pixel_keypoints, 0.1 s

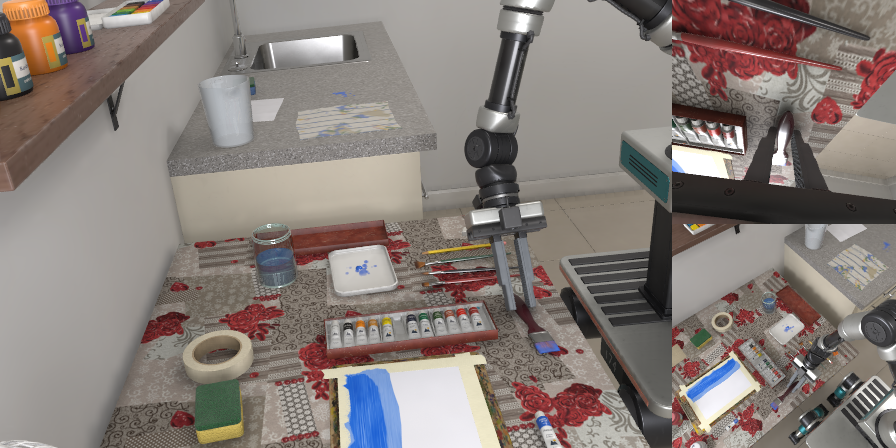R 315 133 1194, 15 98 -16, 99 -14 6, 23. Camera 1432, -10 -90 -43

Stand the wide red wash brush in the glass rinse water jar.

R669505497676609497688607496
